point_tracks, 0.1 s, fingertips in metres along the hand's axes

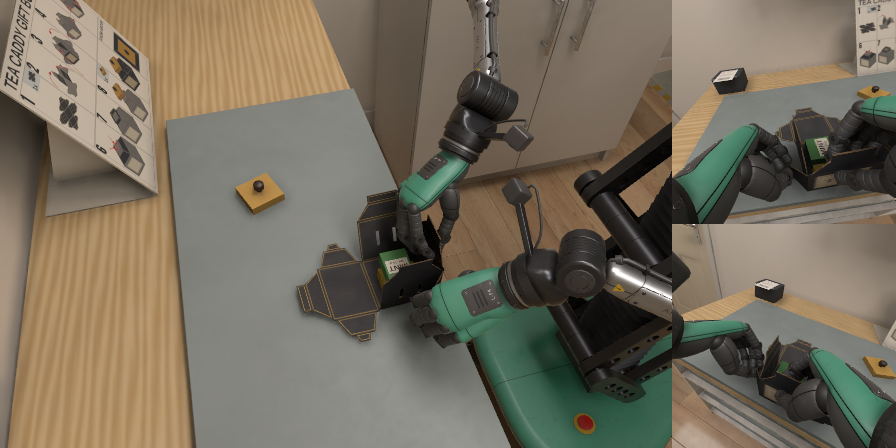R 141 35 818, 16 88 44, -94 27 -20, 0, tips 16 44 122, 21 56 125, 4 56 125, -13 55 123, -28 54 109. L 133 107 790, -19 21 96, 90 -34 26, 4, tips 15 -40 122, 21 -60 125, 4 -59 124, -12 -57 122, -28 -59 109. Base. Camera 742, -2 -63 -77
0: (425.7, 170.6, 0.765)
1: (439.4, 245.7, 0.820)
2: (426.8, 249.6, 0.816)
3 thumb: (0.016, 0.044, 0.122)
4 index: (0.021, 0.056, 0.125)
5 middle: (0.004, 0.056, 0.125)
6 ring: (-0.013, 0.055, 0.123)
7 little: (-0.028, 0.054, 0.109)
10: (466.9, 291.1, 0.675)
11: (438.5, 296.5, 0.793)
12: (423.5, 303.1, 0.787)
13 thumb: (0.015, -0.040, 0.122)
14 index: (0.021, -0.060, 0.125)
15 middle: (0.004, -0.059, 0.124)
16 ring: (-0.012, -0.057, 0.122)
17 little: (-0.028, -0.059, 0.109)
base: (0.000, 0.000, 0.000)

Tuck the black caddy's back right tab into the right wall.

0: (425.4, 171.9, 0.766)
1: (439.3, 246.6, 0.822)
2: (426.8, 250.6, 0.817)
3 thumb: (0.015, 0.056, 0.116)
4 index: (0.020, 0.046, 0.121)
5 middle: (0.004, 0.055, 0.124)
6 ring: (-0.013, 0.053, 0.122)
10: (452.3, 294.2, 0.674)
11: (434.5, 297.6, 0.793)
12: (420.5, 300.5, 0.790)
13 thumb: (0.017, -0.047, 0.120)
14 index: (0.020, -0.052, 0.123)
15 middle: (0.004, -0.057, 0.124)
16 ring: (-0.012, -0.056, 0.121)
17 little: (-0.028, -0.058, 0.109)
